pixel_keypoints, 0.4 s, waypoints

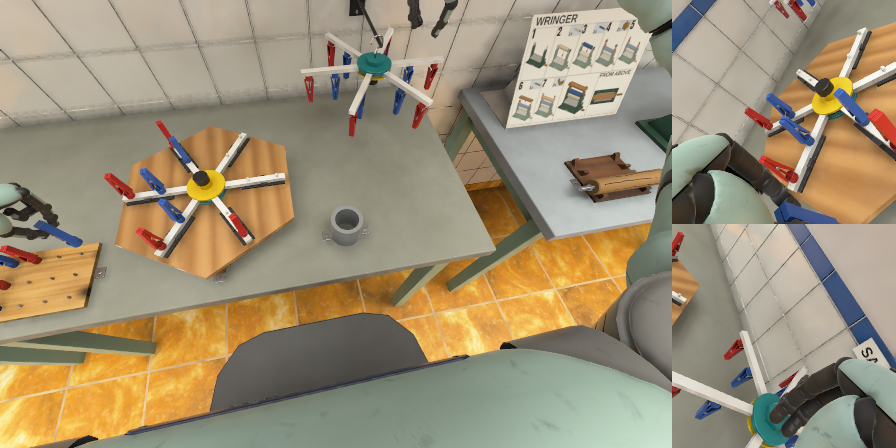R 153 -338 455, -2 47 88, -71 -62 32, 26, tips 13 20 105, 18 59 105, 3 59 105. L -454 4 421, -2 47 88, -26 85 -46, 2, tips 13 -28 104, 13 -47 105, 6 -38 53. Base. Camera 588, 2 -48 -88

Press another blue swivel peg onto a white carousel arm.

R617097501599209503579196499t500500500i500500500m500500500 L222343477288442488297431481t501486496i502514494m500500500
